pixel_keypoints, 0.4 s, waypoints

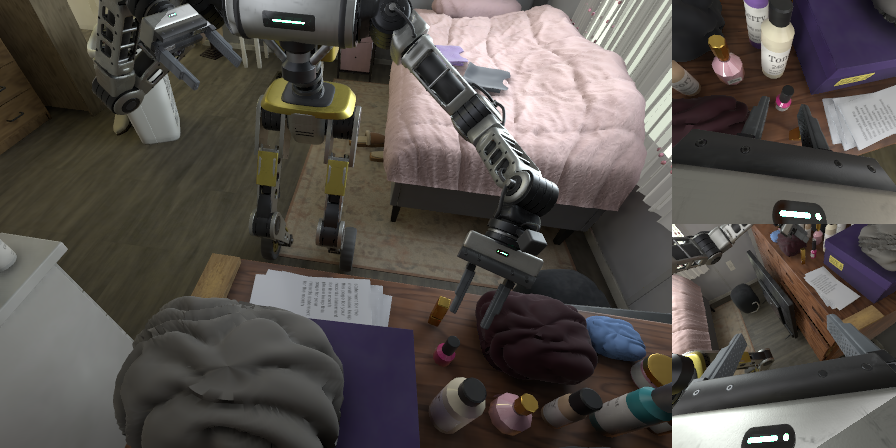R -232 -295 641, 71 68 18, -45 64 -62, 110. L 217 143 537, -41 91 7, -86 -41 32, 40. Camera 589, 4 -67 -74

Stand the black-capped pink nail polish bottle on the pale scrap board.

L646577511
